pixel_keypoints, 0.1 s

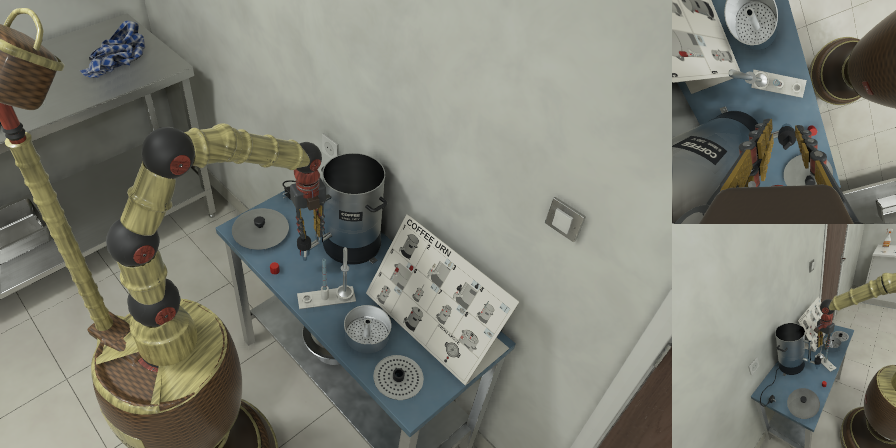R -76 18 1809, 1 69 72, -92 29 -27, 36. Base. Camera 1557, 0 -69 -72

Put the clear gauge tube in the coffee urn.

R475468492483504496470520488 B500500500
